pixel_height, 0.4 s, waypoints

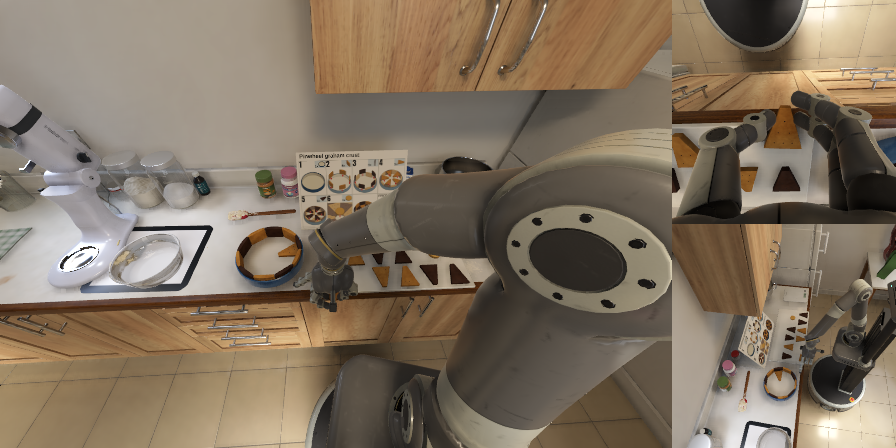R -8 664 314, 1 100 3, -100 0 4, 22, tips 0 -23 175, 30 17 176, 0 23 178, -30 118 163. Base. Head 11 47. Camera 694, 0 73 68, 100 0 0

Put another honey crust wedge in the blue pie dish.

R332293041500500500484t500509497i500496500m500488497r500491506 B500500500 E500500
